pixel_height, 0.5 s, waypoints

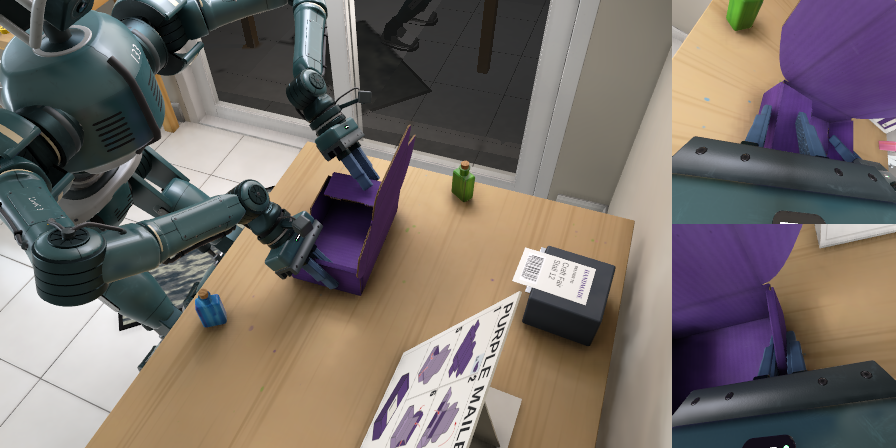R -79 825 607, 62 74 -25, -37 0 -93, 9. L -4 775 801, 52 65 -55, -32 -45 -84, 35. Base. Camera 852, -7 74 66, 100 9 0

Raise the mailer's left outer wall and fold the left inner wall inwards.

R332282014498501497498 L369182072510498492499 B500500500
